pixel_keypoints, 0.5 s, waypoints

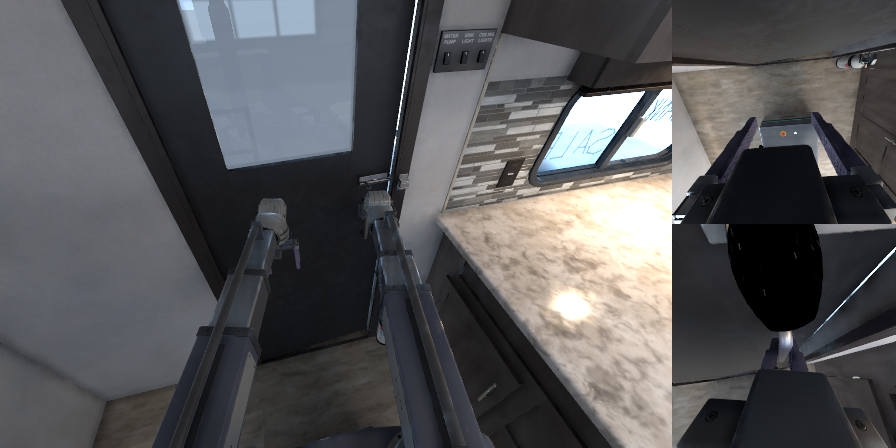R 112 -27 1000, -1 14 99, 100 -1 1, 14. L -169 141 897, 0 74 67, 97 -16 18, 80. Camera 1610, 0 -74 -67

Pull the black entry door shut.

R536489470530497474535497473 L442524499
